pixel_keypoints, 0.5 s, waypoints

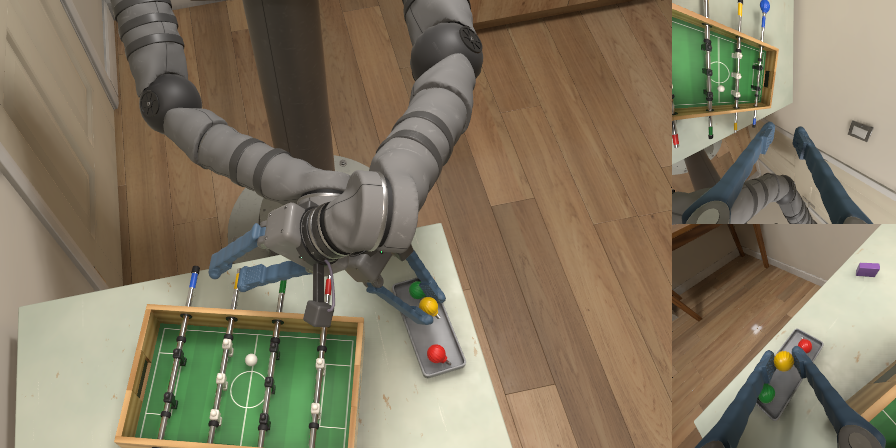R 144 129 1151, 63 66 41, -51 75 -41, 26. L -130 60 933, -70 29 65, -70 -41 -58, 30. Camera 1143, -5 -50 -86

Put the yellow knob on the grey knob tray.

R549563522596628515589644525 L459529500382558500412579500
